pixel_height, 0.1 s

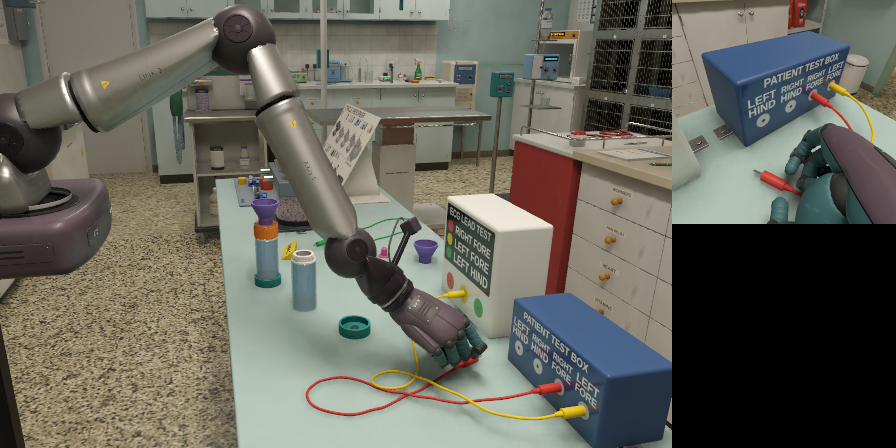R 190 461 772, 38 84 38, 70 0 -71, 14, tips 17 27 107, 17 67 108, 6 43 74, -10 40 66, -21 39 59. Base. Camera 486, 0 31 95, 100 0 0

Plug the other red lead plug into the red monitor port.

R457350024500503500499t500500500i500500500m500500500r500500500l501500500 B500500500
